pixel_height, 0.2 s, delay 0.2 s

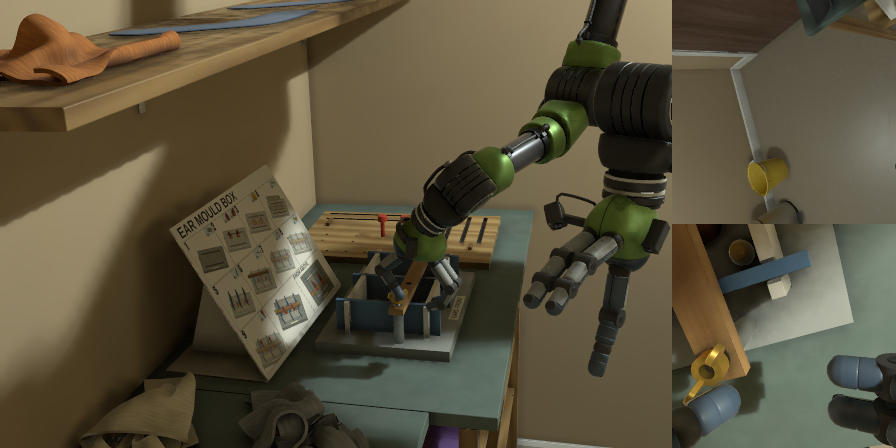R 107 586 1315, -7 100 4, 89 8 -46, 44, tips 0 -31 130, 12 30 131, -12 30 130. L 212 365 739, -52 69 -50, 49 72 48, 126, tips 0 75 145, 12 -74 147, -12 -74 147. Base. Camera 690, -2 31 95, 100 5 0

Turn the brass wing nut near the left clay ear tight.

R404300100500496501501t500500500i500500500m500501500 L573331324 B500500500
